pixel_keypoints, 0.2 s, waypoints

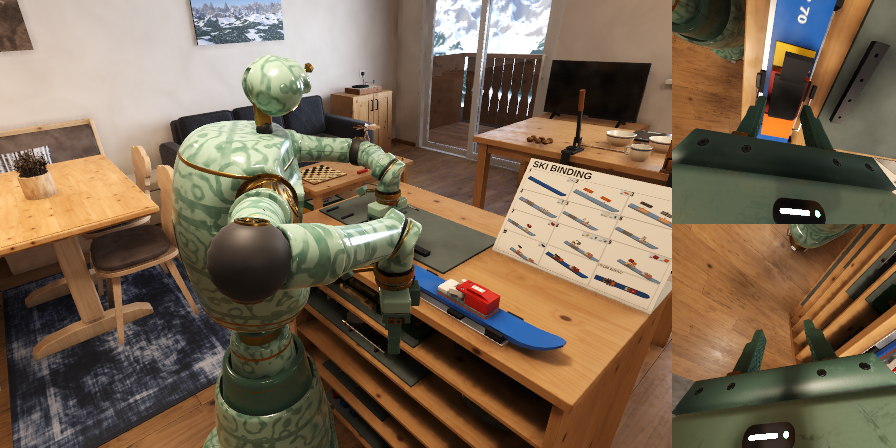R 104 207 760, 4 90 44, 3 -44 90, 54. L 146 45 1167, 4 89 44, 78 -30 54, 48. Base. Camera 653, -4 -90 -44

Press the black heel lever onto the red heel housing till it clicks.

R556584500 L550452495557505495540517495 B500500500
